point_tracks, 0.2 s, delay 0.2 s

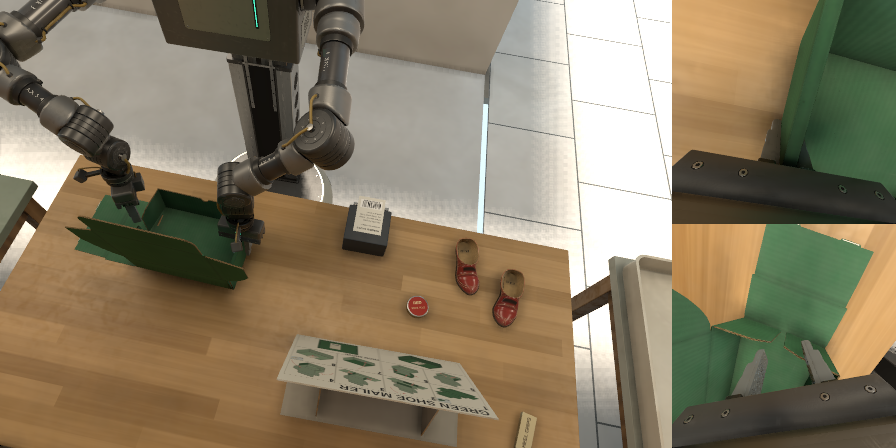R -523 -37 1153, -5 61 79, -34 -76 56, 48. L -252 70 1218, -8 61 78, -98 -21 6, 10. Base. Camera 1144, 5 -47 -88
0: (119.1, 177.0, 1.058)
1: (135.5, 218.6, 1.134)
2: (133.3, 199.2, 1.172)
10: (239.9, 221.7, 1.123)
11: (238.4, 247.4, 1.218)
12: (248.8, 249.8, 1.217)
base: (0.000, 0.000, 0.000)

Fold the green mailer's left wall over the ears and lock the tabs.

0: (103.0, 174.0, 1.067)
1: (122.6, 214.0, 1.147)
2: (113.4, 198.9, 1.175)
10: (240.9, 223.0, 1.133)
11: (238.8, 249.4, 1.226)
12: (248.8, 251.8, 1.224)
